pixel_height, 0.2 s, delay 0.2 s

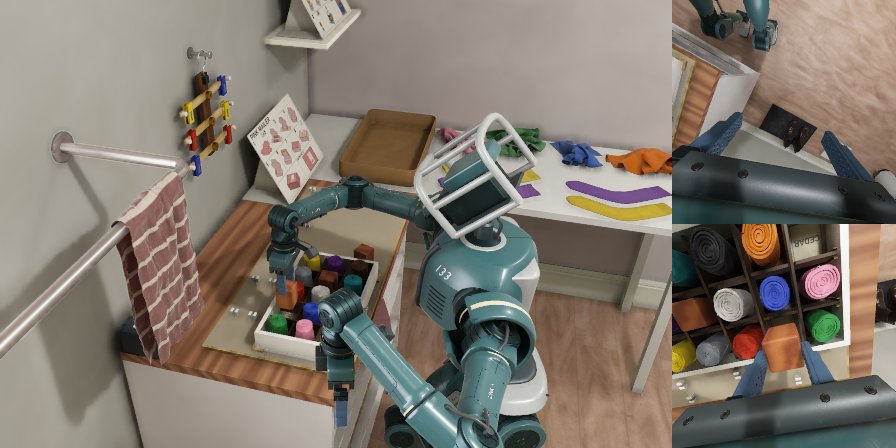R -129 1061 1349, 0 100 0, -27 0 -96, 47. L 12 919 836, 1 100 1, 2 1 -100, 110. Base. Camera 1210, 0 54 84, 100 0 0

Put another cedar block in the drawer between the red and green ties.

R285296105500500500491 B500500500
